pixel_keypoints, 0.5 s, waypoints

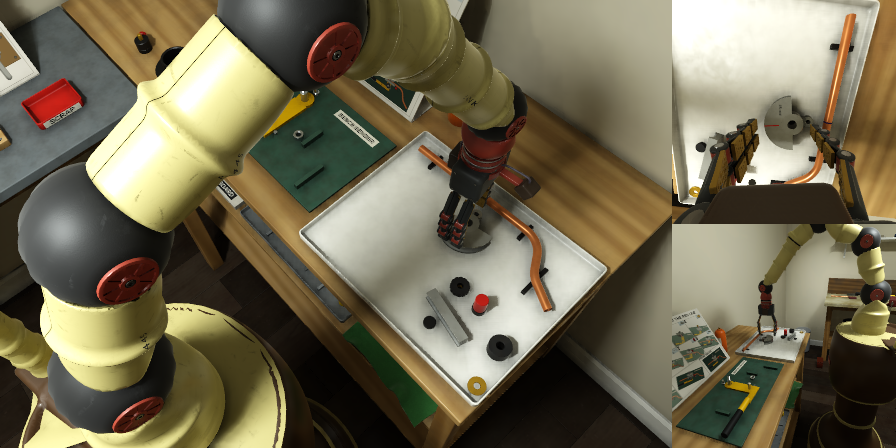R 227 -12 1003, 6 50 86, 63 -69 36, 83. Camera 943, -7 -50 -86

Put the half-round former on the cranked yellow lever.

R636445526
